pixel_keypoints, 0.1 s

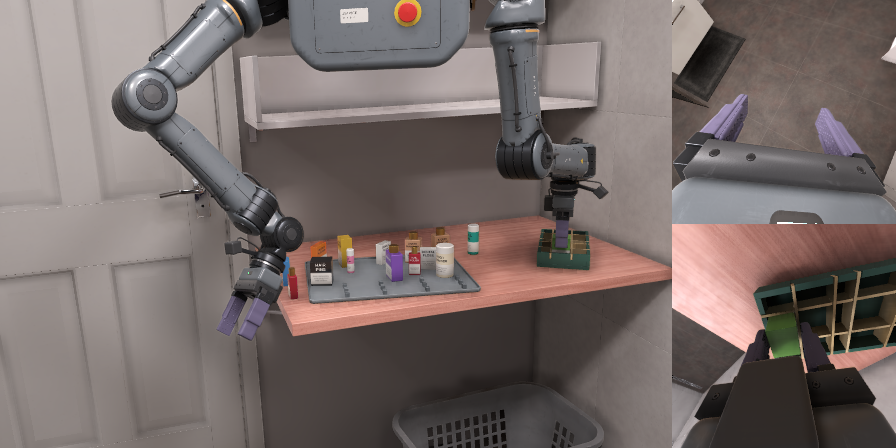R 581 41 1583, 4 97 25, 36 -25 90, 46. L -190 201 1169, -39 86 -32, -54 7 84, 94. Base. Camera 536, -4 -97 -25

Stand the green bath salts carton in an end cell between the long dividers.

R725451499723526497723514501 L427572500
